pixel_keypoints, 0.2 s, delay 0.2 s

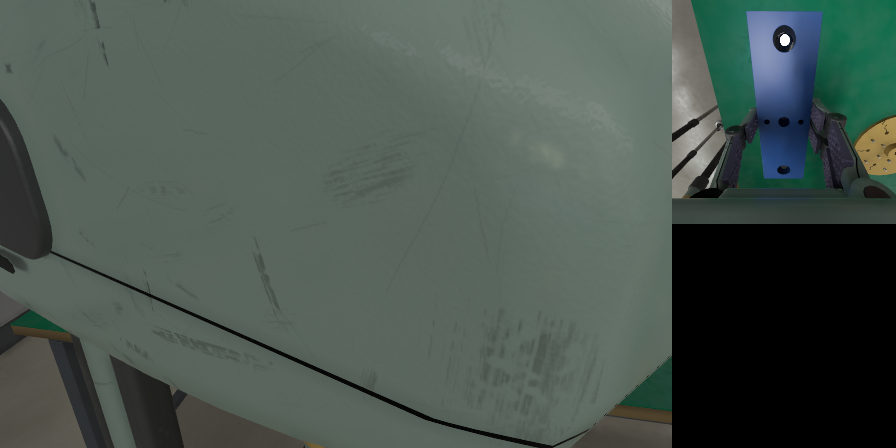R -311 77 987, 5 93 37, 24 -37 90, 58. Base. Camera 552, -5 -92 -38

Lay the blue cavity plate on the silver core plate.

R353489509354573514370553504 B500500500
